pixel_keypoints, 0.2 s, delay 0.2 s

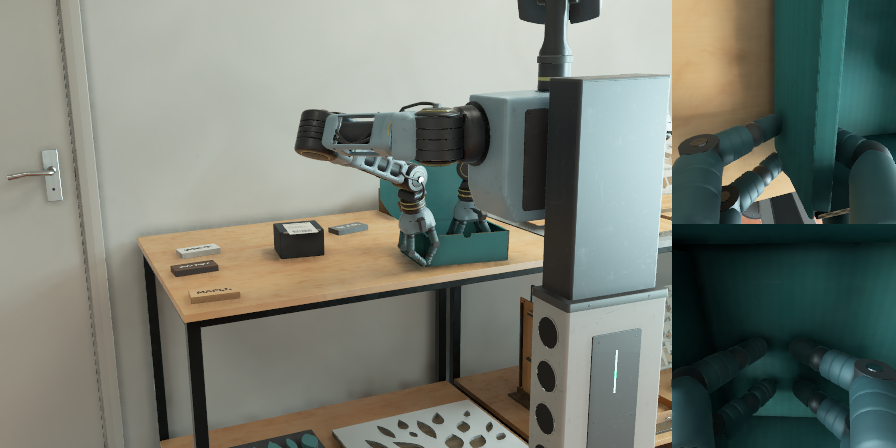R 349 63 1980, 3 96 29, -96 10 -25, 15, tips 19 -20 129, 19 12 127, -19 14 129, -19 -14 129. L 213 81 1860, 20 88 44, 93 -31 20, 4, tips 18 12 129, 19 -8 127, -19 -6 132, -19 3 132. Base. Camera 545, -3 -97 -23

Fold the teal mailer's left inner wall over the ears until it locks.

R632478501637542502622544501t500503501i500504502m500501501r500499500 L577486501587547501581550501t500487493i500523486m500537474r500464474 B500500500
